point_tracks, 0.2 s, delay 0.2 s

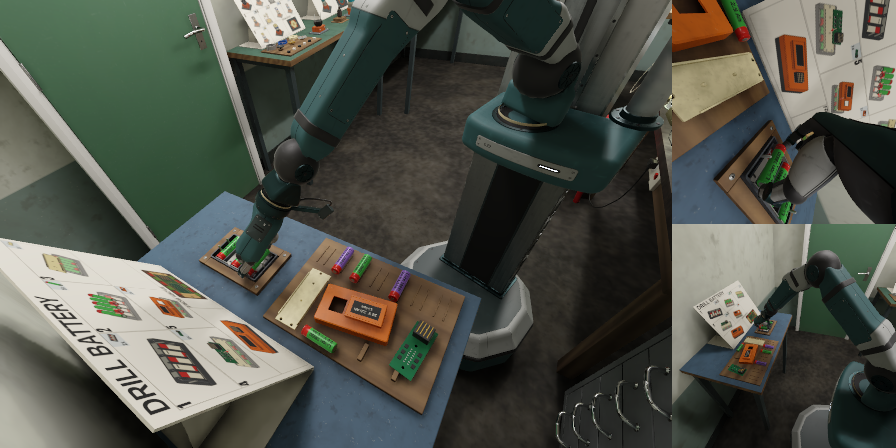R -167 71 623, -27 41 87, -51 70 -49, 40, tips 16 9 124, 15 83 125, 6 44 63. Base. Camera 522, -8 -69 -72
0: (257.1, 235.6, 0.519)
1: (263.5, 246.7, 0.638)
2: (244.8, 268.7, 0.608)
3: (0.016, 0.009, 0.124)
4: (0.015, 0.083, 0.125)
5: (0.006, 0.044, 0.063)
base: (0.000, 0.000, 0.000)

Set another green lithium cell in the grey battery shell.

0: (265.7, 236.6, 0.529)
1: (263.0, 251.6, 0.641)
2: (248.6, 267.0, 0.615)
3: (0.016, 0.026, 0.123)
4: (0.017, 0.067, 0.124)
5: (0.006, 0.045, 0.063)
